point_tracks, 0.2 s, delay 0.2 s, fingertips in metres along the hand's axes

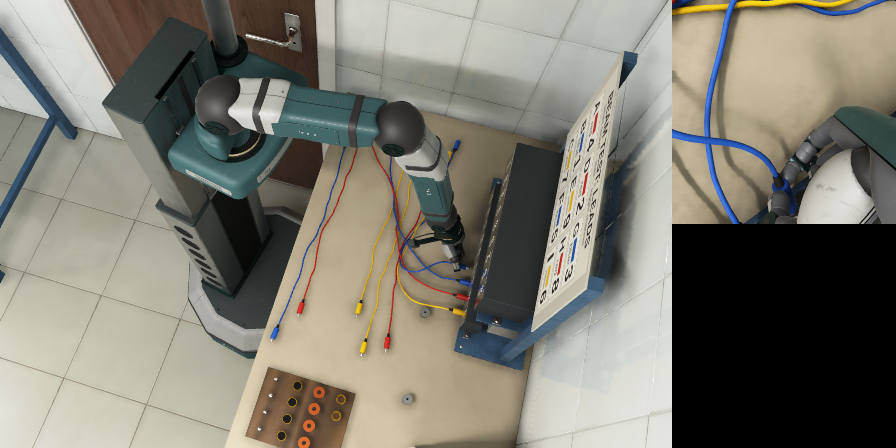R 318 112 1645, 32 87 36, 22 -44 87, 3, tips 17 34 106, 18 58 108, 6 45 62. Base. Camera 2420, -1 -38 -93
0: (446.5, 226.0, 1.601)
1: (458.3, 269.0, 1.635)
2: (458.8, 264.5, 1.655)
3 thumb: (0.017, 0.034, 0.106)
4 index: (0.018, 0.058, 0.108)
5 middle: (0.006, 0.045, 0.062)
base: (0.000, 0.000, 0.000)

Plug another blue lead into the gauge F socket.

0: (445.6, 226.6, 1.605)
1: (460.6, 269.0, 1.634)
2: (461.3, 265.2, 1.651)
3 thumb: (0.017, 0.040, 0.103)
4 index: (0.019, 0.051, 0.103)
5 middle: (0.006, 0.044, 0.063)
